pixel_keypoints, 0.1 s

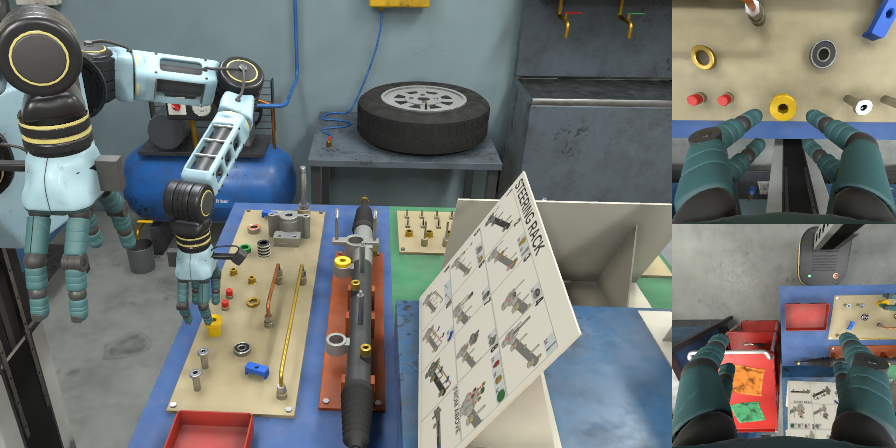R -252 46 646, 0 88 48, 6 -48 88, 112, tips 19 -66 131, 19 66 131, -19 66 131, -19 -66 131. L -248 155 1180, 0 88 47, -5 47 -88, 44, tips 19 30 131, 19 -30 131, -19 -29 131, -19 29 131. Base. Camera 757, 0 -88 -47

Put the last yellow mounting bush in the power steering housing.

R228402500224623500276518500 L359543502362640504370611500t500500500i500500500m500500500r500500500
